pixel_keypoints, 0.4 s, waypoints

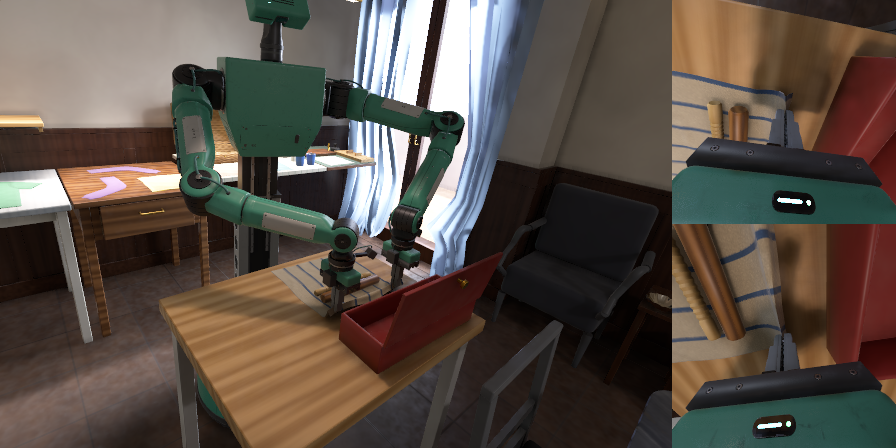R 2 219 962, -9 92 37, 63 34 -70, 2. L 185 178 1110, -9 92 37, 63 34 -70, 2. Base. Camera 605, 9 -92 -38

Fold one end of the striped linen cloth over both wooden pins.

R493522519487580515490583521 L554499516550553519548550513 B500500500
